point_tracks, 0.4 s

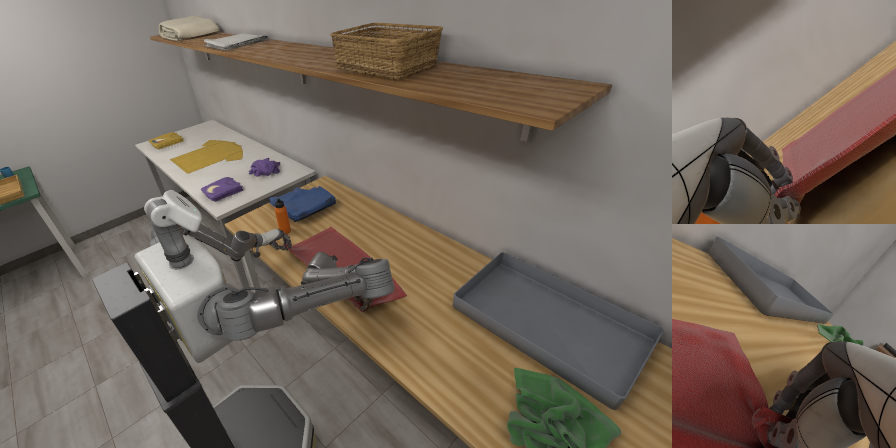R 105 305 1432, 28 82 50, 89 -3 -46, 3, tips 18 44 134, 26 63 136, 6 63 136, -11 56 132. L -234 110 1759, 47 52 71, -67 73 -9, 0, tips 18 -46 133, 24 -61 134, 5 -54 136, -11 -52 131. Base. Camera 1131, -9 -81 -58
0: (354.0, 278.6, 1.372)
1: (359.3, 301.3, 1.437)
2: (364.7, 301.7, 1.427)
3: (0.018, 0.044, 0.134)
4: (0.026, 0.063, 0.136)
5: (0.006, 0.063, 0.136)
6: (-0.011, 0.056, 0.132)
10: (271.0, 233.5, 1.674)
11: (284.6, 247.7, 1.759)
12: (287.4, 244.6, 1.760)
13: (0.018, -0.046, 0.133)
14: (0.024, -0.061, 0.134)
15: (0.005, -0.054, 0.136)
16: (-0.011, -0.052, 0.131)
base: (0.000, 0.000, 0.000)

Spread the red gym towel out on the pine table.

0: (348.0, 284.9, 1.364)
1: (353.9, 307.7, 1.428)
2: (358.7, 308.1, 1.419)
3: (0.021, 0.074, 0.119)
4: (0.022, 0.043, 0.128)
5: (0.006, 0.052, 0.131)
6: (-0.011, 0.056, 0.131)
10: (265.6, 238.5, 1.665)
11: (279.4, 252.6, 1.749)
12: (282.4, 249.5, 1.751)
13: (0.021, -0.072, 0.120)
14: (0.022, -0.046, 0.128)
15: (0.005, -0.044, 0.131)
16: (-0.011, -0.053, 0.131)
